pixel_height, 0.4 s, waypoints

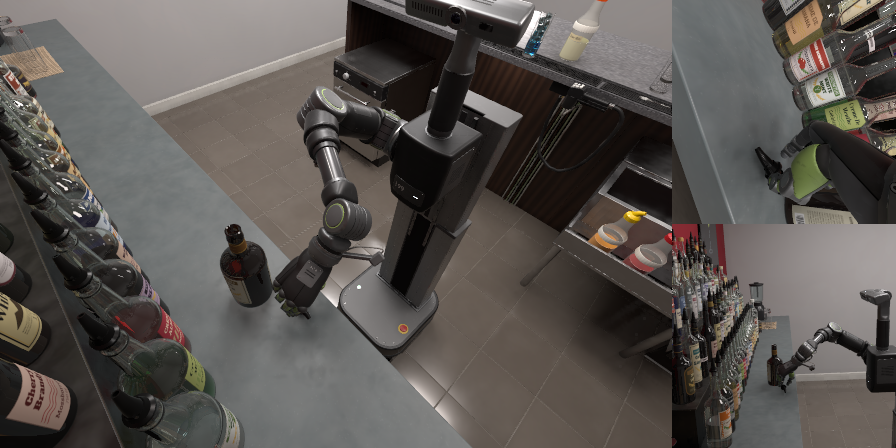R -59 614 295, -30 94 16, -48 -1 -87, 17, tips 17 28 113, 18 73 113, 6 50 70, -12 46 63, -26 44 57. Camera 650, 3 77 63, 100 -3 0

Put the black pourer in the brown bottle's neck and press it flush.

R295305018500500500509t500494501i500506500m500500501r499500501l500500501
